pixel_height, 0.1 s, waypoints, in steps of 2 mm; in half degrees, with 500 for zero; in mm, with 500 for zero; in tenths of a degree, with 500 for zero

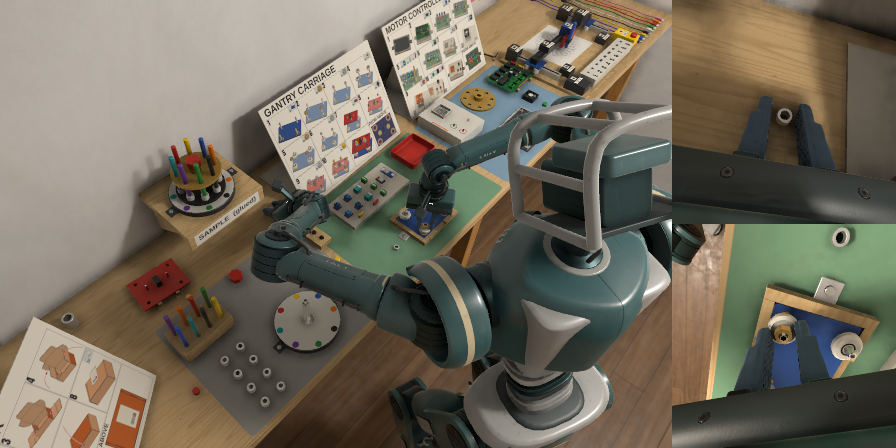R 227 1051 836, 0 100 0, -97 0 23, 21. L -178 1081 914, -61 60 51, 64 1 76, 23. Base. Camera 1946, 0 78 62, 100 0 0

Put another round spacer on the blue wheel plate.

R440206474500500500502 L271208431500500500501 B500500500
